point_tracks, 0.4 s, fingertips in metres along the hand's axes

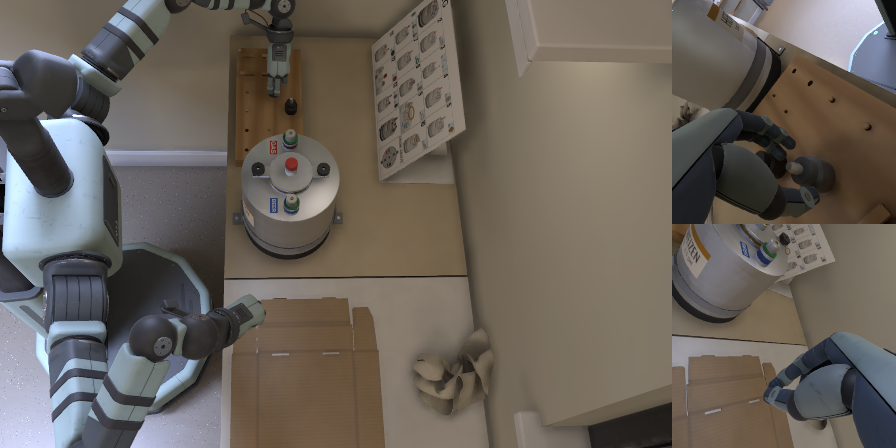R -169 177 1237, -9 40 91, 73 -60 33, 0, tips 13 37 104, 14 46 105, 5 37 57, -8 35 50. L -155 -356 1696, -9 40 91, -3 -92 40, 39, tips 13 -14 104, 20 -65 105, 5 -65 105, -8 -34 55. Base. Camera 2264, 9 -40 -91
0: (240.0, 300.5, 1.128)
1: (238.4, 323.3, 1.234)
2: (246.9, 316.3, 1.241)
3 thumb: (0.013, 0.037, 0.104)
4 index: (0.014, 0.046, 0.105)
5 middle: (0.005, 0.037, 0.057)
6 ring: (-0.008, 0.035, 0.050)
10: (273.6, 51.1, 1.586)
11: (273.2, 71.6, 1.708)
12: (273.1, 91.1, 1.684)
13 thumb: (0.013, -0.014, 0.104)
14 index: (0.020, -0.065, 0.105)
15 middle: (0.005, -0.065, 0.105)
16 ring: (-0.008, -0.034, 0.055)
base: (0.000, 0.000, 0.000)

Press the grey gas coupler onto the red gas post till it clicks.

0: (240.0, 300.5, 1.128)
1: (238.3, 323.3, 1.234)
2: (247.0, 316.1, 1.241)
3 thumb: (0.013, 0.039, 0.103)
4 index: (0.014, 0.044, 0.104)
10: (273.6, 53.8, 1.597)
11: (273.1, 76.0, 1.716)
12: (272.9, 91.5, 1.697)
13 thumb: (0.013, -0.020, 0.104)
14 index: (0.020, -0.058, 0.105)
15 middle: (0.005, -0.059, 0.105)
